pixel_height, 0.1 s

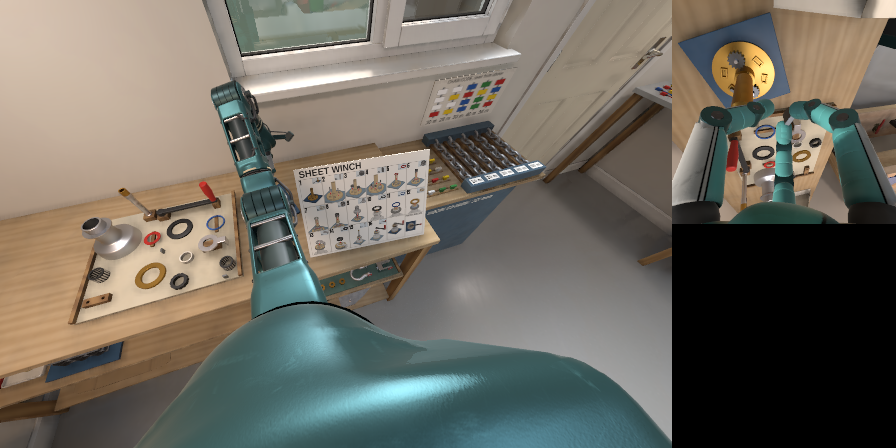R -225 496 517, -5 97 -22, -21 -23 -95, 18, tips 0 -21 152, 14 8 151, -13 7 151. Base. Camera 704, 0 83 56, 100 0 0

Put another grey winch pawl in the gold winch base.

R263176209500500500485t500500500i495497498m505497498 B500500483
